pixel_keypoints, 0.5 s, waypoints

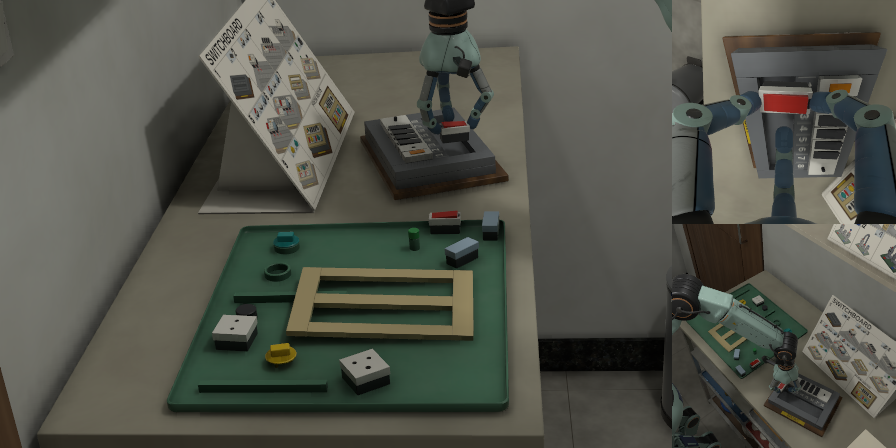R 187 -168 1802, 9 89 44, -93 -8 35, 40, tips 0 -31 146, 28 18 146, -17 10 143. Base. Camera 770, -9 -89 -45

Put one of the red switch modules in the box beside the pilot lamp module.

R616239506634345508605343504t500509498i493487496m499500499 B500500500
